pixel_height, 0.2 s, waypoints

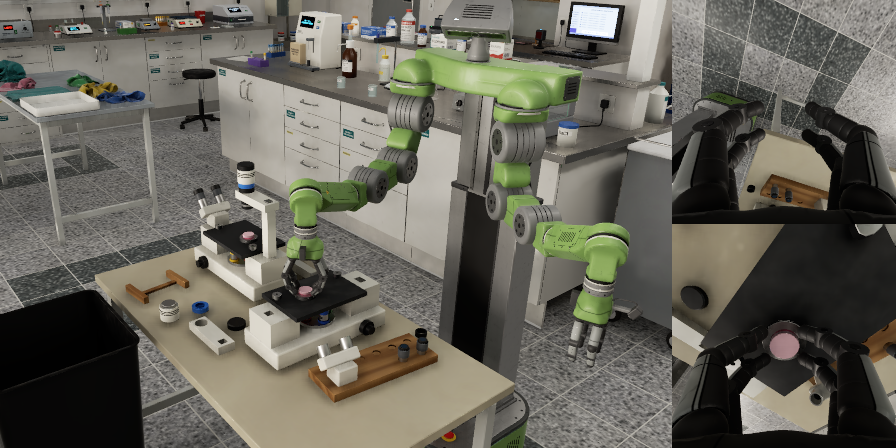R -67 814 1488, -1 100 0, 99 1 -12, 32, tips 18 -25 147, 18 23 146, -18 25 146, -18 -25 146. L 550 790 1176, -1 100 0, -53 0 -85, 45, tips 19 31 146, 18 -30 147, -18 -31 146, -18 30 147. Base. Camera 976, 1 39 92, 100 -2 0

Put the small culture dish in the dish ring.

R304287161500500500506t500501500i500506501m500504501r500499500 L584350186500500500499t500500500i500500500m500500500r500500500 B500500500
